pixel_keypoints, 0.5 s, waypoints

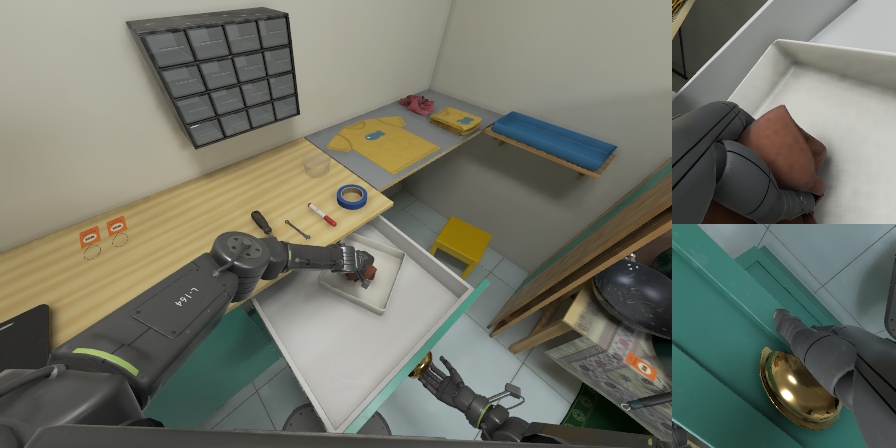R 239 341 604, -61 -71 35, -12 52 85, 0, tips 54 80 67, 19 67 88, 4 73 95, -11 66 89, -29 73 91. L 94 165 803, 0 66 75, -68 55 -48, 14, tips 14 -18 105, 18 -45 106, 3 -44 105, -11 -40 102, -24 -40 92. Base. Head 2 49. Camera 1497, 0 -66 -75

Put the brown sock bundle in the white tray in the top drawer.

R631767495594698497591699497i500499499m500500500r500501500l501489502 L530542502525574506528568498t499493499i500503499m500501500r500501499l501501499 B500500500
